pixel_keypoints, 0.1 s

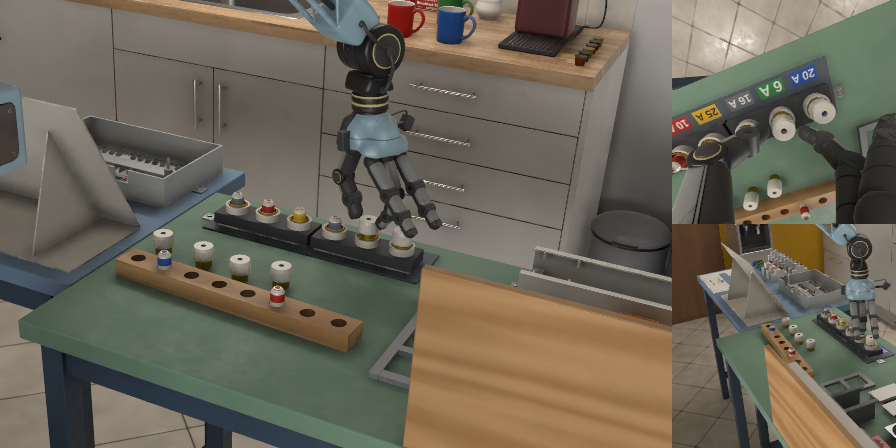R 55 -20 1586, 0 93 37, 66 28 -70, 39, tips 0 -32 176, 30 122 160, 0 30 178, -30 125 156. Camera 742, 5 -90 -43

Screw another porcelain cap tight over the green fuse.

R530379498514476495549485505t500500500i500504497m500500500r500500500
